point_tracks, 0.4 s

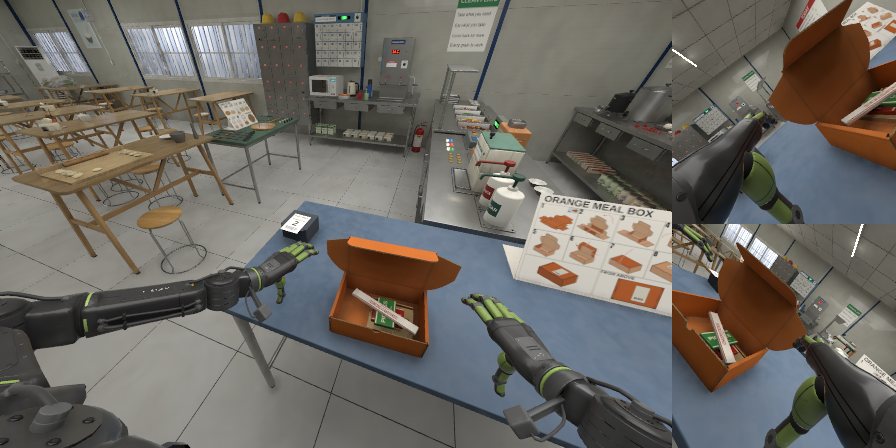R 304 251 478, -4 48 88, -9 -88 48, 96, tips 15 -36 106, 21 129 107, 4 131 108, -13 130 105, -30 123 85. L -104 152 647, 34 46 82, -57 80 -21, 96, tips 15 36 106, 21 -130 107, 4 -131 108, -13 -131 104, -30 -124 84. Base. Camera 628, 0 -79 -61
0: (520.3, 339.4, 0.373)
1: (488.6, 373.2, 0.450)
2: (467.4, 311.8, 0.506)
3: (0.015, -0.036, 0.106)
4: (0.021, 0.129, 0.107)
5: (0.004, 0.131, 0.108)
6: (-0.013, 0.130, 0.105)
7: (-0.030, 0.123, 0.085)
10: (275.9, 262.8, 0.548)
11: (286.6, 293.0, 0.635)
12: (310.7, 259.0, 0.659)
13: (0.015, 0.036, 0.106)
14: (0.021, -0.130, 0.107)
15: (0.004, -0.131, 0.108)
16: (-0.013, -0.131, 0.104)
17: (-0.030, -0.124, 0.084)
base: (0.000, 0.000, 0.000)

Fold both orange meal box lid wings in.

0: (519.6, 312.6, 0.429)
1: (488.8, 342.7, 0.514)
2: (470.1, 290.7, 0.561)
3: (0.015, -0.036, 0.107)
4: (0.021, 0.130, 0.107)
5: (0.004, 0.130, 0.108)
6: (-0.013, 0.131, 0.104)
7: (-0.031, 0.124, 0.084)
10: (284.5, 255.3, 0.564)
11: (293.9, 285.7, 0.650)
12: (317.2, 252.8, 0.675)
15: (0.004, -0.130, 0.109)
16: (-0.012, -0.131, 0.104)
